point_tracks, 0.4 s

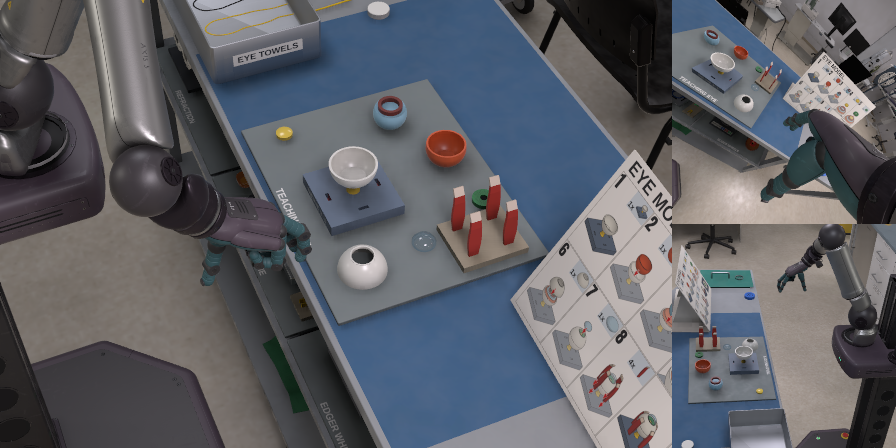R -103 48 1361, 0 67 75, 92 -29 26, 96, tips 15 -12 123, 23 106 124, 6 106 125, -10 40 66, -21 39 60. Base. Camera 1295, -1 -66 -75
0: (245.8, 195.6, 1.272)
1: (207.6, 276.2, 1.346)
2: (295.6, 247.8, 1.376)
3: (0.015, -0.012, 0.123)
4: (0.023, 0.106, 0.124)
5: (0.006, 0.106, 0.125)
6: (-0.010, 0.040, 0.066)
7: (-0.021, 0.039, 0.060)
base: (0.000, 0.000, 0.000)

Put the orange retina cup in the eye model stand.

0: (246.4, 203.6, 1.282)
1: (208.7, 283.1, 1.357)
2: (296.0, 254.6, 1.387)
5: (0.005, 0.106, 0.125)
